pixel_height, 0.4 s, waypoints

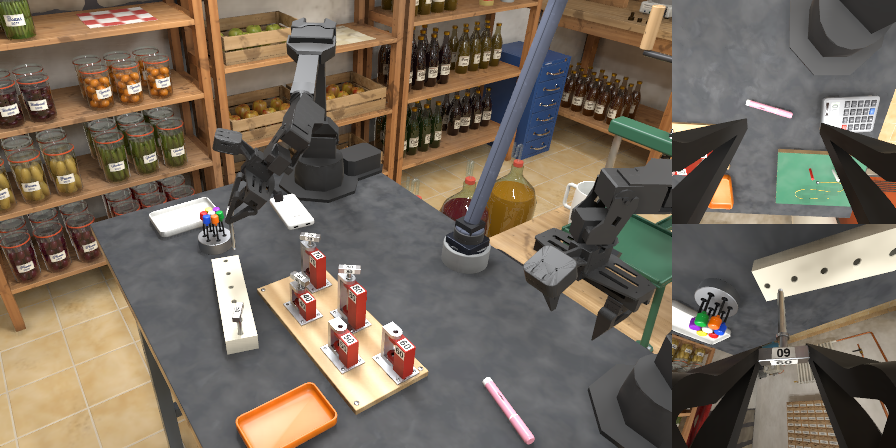R -200 568 901, -65 76 -5, 7 0 -100, 39. L 329 522 561, 0 100 1, 54 0 -84, 66. Camera 733, 0 55 84, 100 -1 0

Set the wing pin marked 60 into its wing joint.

R258214192500451500490 L572318211500500500500
